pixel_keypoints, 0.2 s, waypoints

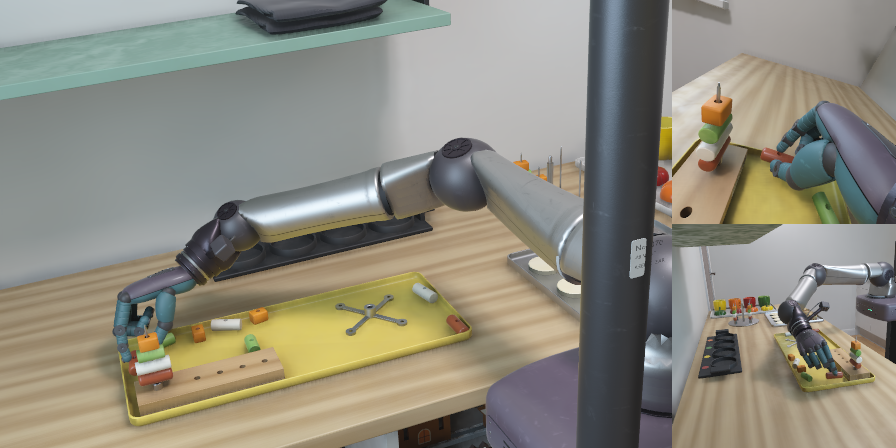R -285 185 1198, -16 98 -7, -96 -18 -24, 3, tips 15 34 125, 16 60 126, 7 44 71, -9 40 63, -21 39 57. Base. Camera 1498, -9 -91 -41

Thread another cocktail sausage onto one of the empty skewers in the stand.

R342515512332638507319635509t500503499i500497499m500500500r500500500l500500499 B500500500
